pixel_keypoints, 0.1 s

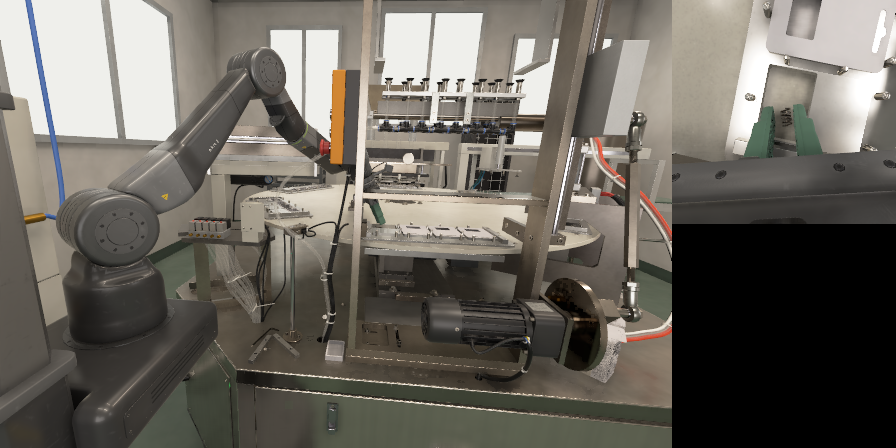R 145 -14 1014, 40 87 29, 20 23 -95, 18. Camera 574, 3 -97 -23

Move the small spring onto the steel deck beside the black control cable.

R530445499541492501545496501
